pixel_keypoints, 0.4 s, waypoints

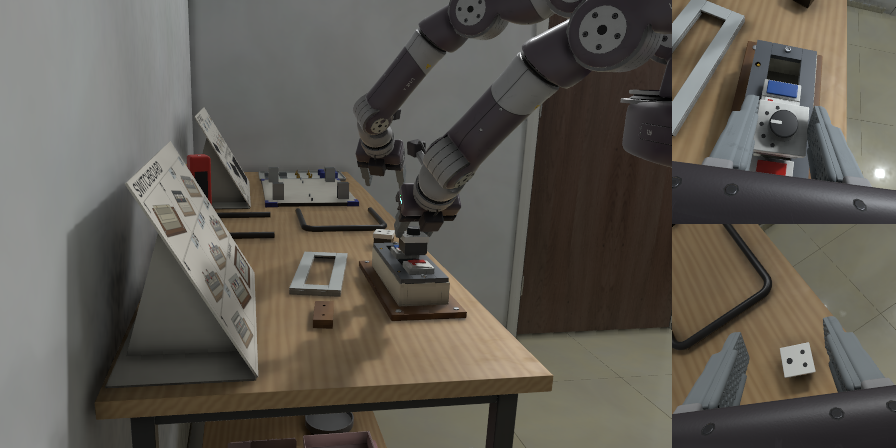R 112 -100 1362, 18 52 84, 96 11 -27, 66. L 140 7 1080, -13 44 89, 99 -2 15, 44. Base. Camera 398, 2 -97 -25

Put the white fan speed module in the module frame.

R542384500 L593464503589511502561512504 B500500500
